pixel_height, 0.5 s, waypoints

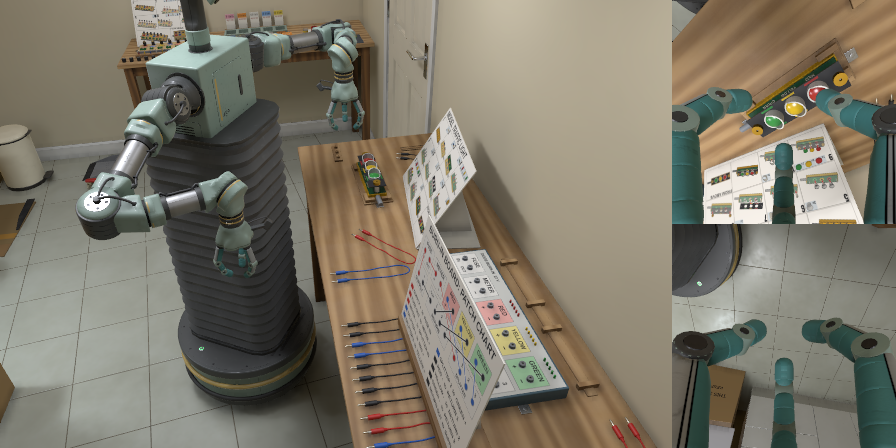R -290 909 1078, -2 100 -1, -9 -1 -100, 35, tips 0 -25 147, 22 13 147, -22 13 147. L 0 788 1674, 1 100 0, -3 0 100, 60, tips 0 38 146, 33 -19 146, -33 -19 147. Base. Camera 1016, -2 58 81, 100 4 0

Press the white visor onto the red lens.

done
